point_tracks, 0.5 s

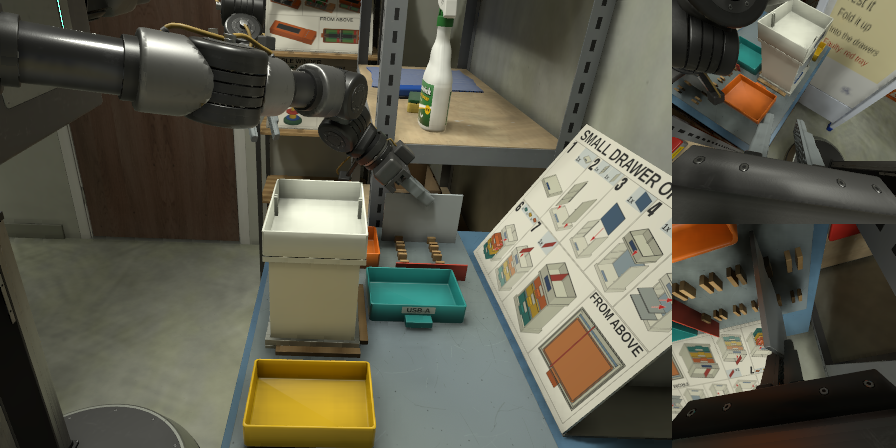R 169 -50 921, 74 59 31, 0 -46 89, 3. L -130 -165 889, 25 92 -30, -93 14 -35, 29. Base. Camera 1332, 4 -89 -46
0: (379.3, 155.9, 0.883)
1: (425.8, 199.2, 0.910)
2: (423.8, 194.0, 0.931)
10: (250.4, 77.0, 0.924)
11: (250.2, 133.0, 0.880)
12: (276.6, 131.0, 0.897)
base: (0.000, 0.000, 0.000)

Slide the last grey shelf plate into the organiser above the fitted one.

0: (379.4, 141.4, 0.870)
1: (426.4, 185.1, 0.899)
2: (424.5, 180.8, 0.917)
10: (250.4, 76.9, 0.924)
11: (250.1, 132.9, 0.880)
12: (276.5, 130.9, 0.897)
